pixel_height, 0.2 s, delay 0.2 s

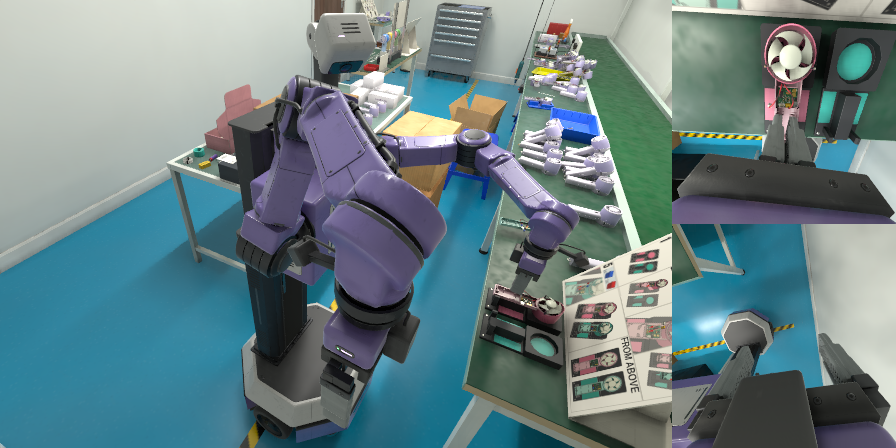R 45 377 210, 0 100 0, -50 0 -87, 94. L 496 645 599, 1 100 0, -56 1 -83, 8. Base. Camera 720, 3 61 79, 100 -5 0

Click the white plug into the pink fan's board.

R358371344 L521281077508578503501 B500500500
